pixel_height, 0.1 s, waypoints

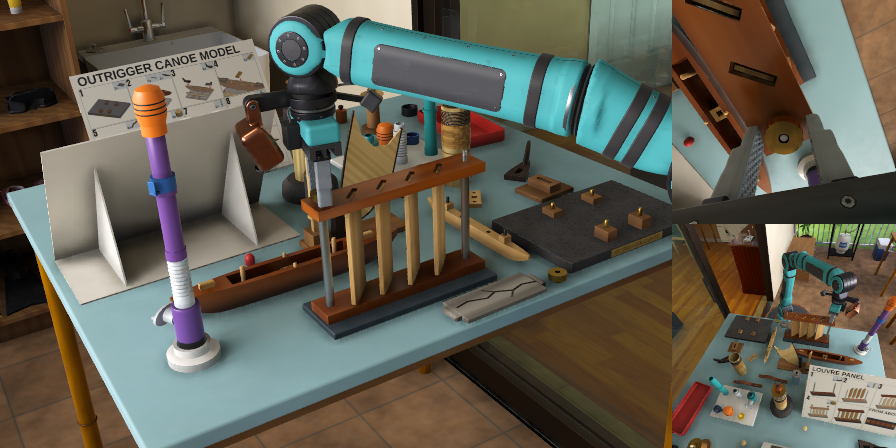R -60 503 1144, 0 100 1, 26 0 -96, 39. Camera 724, -3 44 90, 100 7 0

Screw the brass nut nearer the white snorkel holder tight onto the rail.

R320191221500409500500
